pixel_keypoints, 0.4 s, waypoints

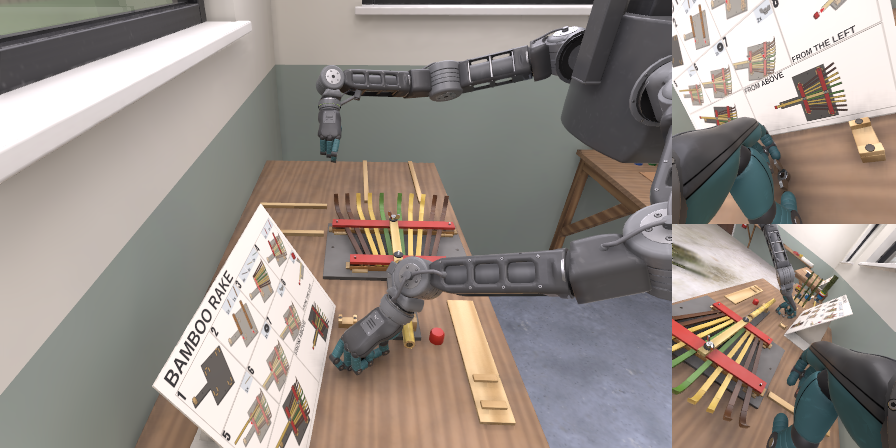R -5 -187 1172, 1 84 54, -4 54 -84, 25, tips 16 19 106, 16 75 108, 6 43 74, -10 40 66. L 49 277 798, 1 84 54, 91 -22 34, 29, tips 16 -17 107, 16 -77 108, 6 -44 74, -10 -40 66. Base. Camera 650, 0 -84 -54

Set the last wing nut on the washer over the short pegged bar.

R497342500498397503497408497t500500500i500500500m500500500r500500500 L525642500532701498515712503t500494499i501509500m500500500r500500500 B500500500
